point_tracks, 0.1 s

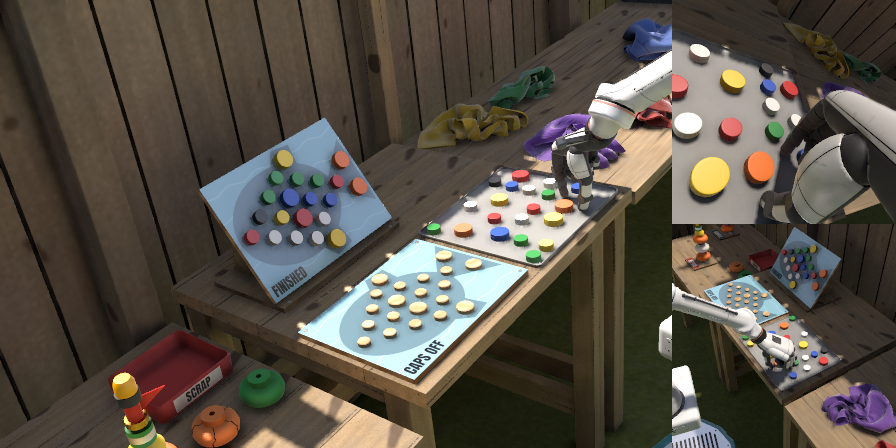R 534 -62 1875, 16 86 48, -28 -43 86, 36, tips 21 27 176, 21 106 178, 9 62 105, -14 57 94, -30 55 85. Base. Camera 1764, -16 -87 -47
0: (570.8, 147.1, 1.817)
1: (578.7, 200.4, 1.851)
2: (565.6, 190.6, 1.899)
3: (0.021, 0.027, 0.176)
4: (0.021, 0.106, 0.178)
5: (0.009, 0.062, 0.105)
6: (-0.014, 0.057, 0.094)
7: (-0.030, 0.055, 0.085)
base: (0.000, 0.000, 0.000)

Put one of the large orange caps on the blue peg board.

0: (570.9, 145.1, 1.815)
1: (578.8, 198.4, 1.849)
2: (565.9, 188.7, 1.896)
3: (0.022, 0.027, 0.176)
4: (0.021, 0.107, 0.178)
6: (-0.014, 0.057, 0.093)
